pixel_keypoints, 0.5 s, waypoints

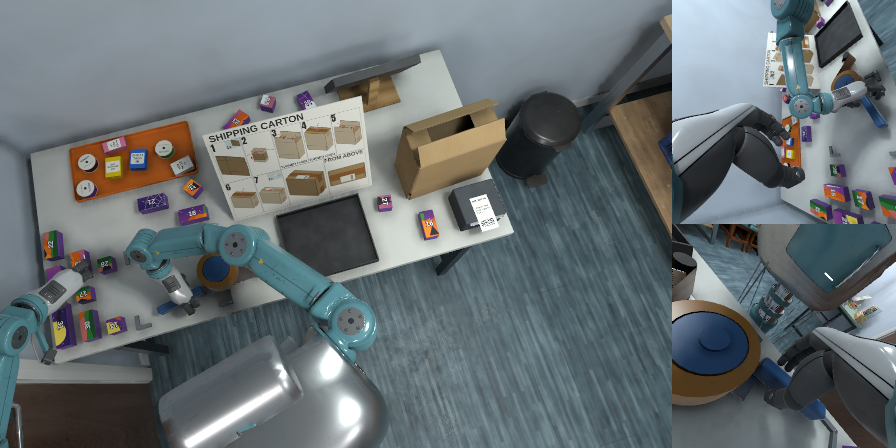R -399 194 1395, 1 30 95, 47 84 -27, 41, tips 15 19 124, 21 75 126, 4 75 126. L -570 135 1106, -29 6 95, -60 77 -23, 48, tips 15 -16 124, 22 -78 126, 5 -79 125. Base. Camera 2226, -1 -30 -96

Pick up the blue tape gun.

R344595517352592515361621516t500500500i500500500m500500500 L227596500229608500249574499t500500500i500500500
